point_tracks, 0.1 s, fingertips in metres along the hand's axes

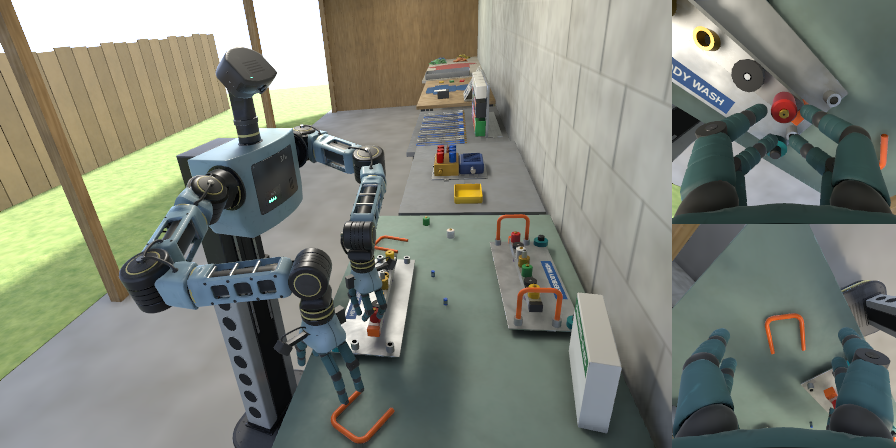R -14 279 795, 13 89 43, -63 -26 73, 112, tips 18 -65 131, 19 65 131, -19 65 131, -19 -65 131. L 82 224 1075, 12 90 43, 45 33 -83, 33, tips 18 24 131, 19 -25 131, -19 -15 129, -19 13 129. Base. Camera 1607, -12 -90 -43
0: (318.5, 320.5, 0.744)
1: (350.7, 390.2, 0.747)
2: (307.5, 353.9, 0.843)
3 thumb: (0.018, -0.065, 0.131)
4 index: (0.019, 0.065, 0.131)
5 middle: (-0.019, 0.065, 0.131)
6 ring: (-0.019, -0.065, 0.131)
10: (362.7, 270.8, 1.023)
11: (372.7, 316.1, 1.053)
12: (361.9, 305.6, 1.097)
13 thumb: (0.018, 0.024, 0.131)
14 index: (0.019, -0.025, 0.131)
15 middle: (-0.019, -0.015, 0.129)
16 ring: (-0.019, 0.013, 0.129)
base: (0.000, 0.000, 0.000)

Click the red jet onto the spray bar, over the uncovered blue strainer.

0: (318.5, 320.5, 0.744)
1: (350.7, 390.2, 0.747)
2: (307.5, 354.0, 0.843)
3 thumb: (0.019, -0.064, 0.131)
4 index: (0.019, 0.064, 0.131)
10: (361.6, 266.0, 1.018)
11: (371.2, 311.3, 1.048)
12: (361.1, 301.5, 1.089)
13 thumb: (0.018, 0.022, 0.131)
14 index: (0.019, -0.022, 0.131)
15 middle: (-0.019, -0.019, 0.131)
16 ring: (-0.019, 0.019, 0.131)
